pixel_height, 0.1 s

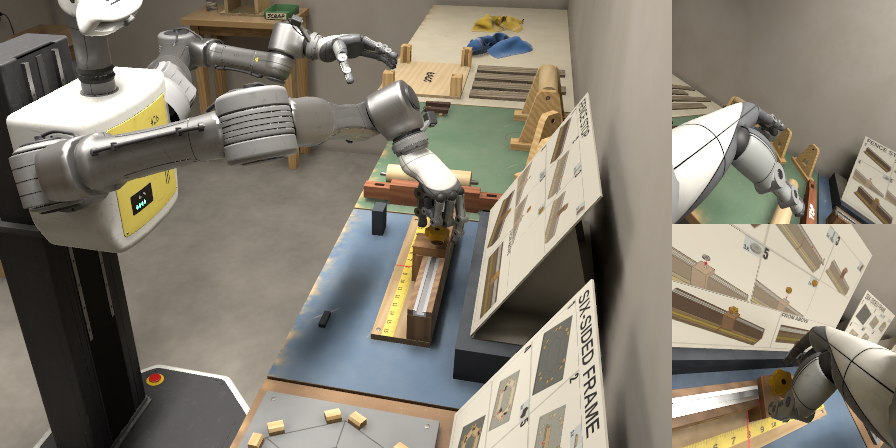R 174 631 1097, 0 100 0, 61 0 -79, 39, tips 12 13 134, 17 89 135, 7 47 75, -11 46 65. L 72 486 1603, 54 38 -75, -84 22 -49, 104, tips 9 10 133, 25 -112 135, 6 -113 135, -11 -113 131. Base. Camera 750, -1 49 87, 100 2 0

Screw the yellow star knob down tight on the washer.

R438227119500500500512t498491500i499510500m500501503r500499504 L370066265500500500500 B500500500
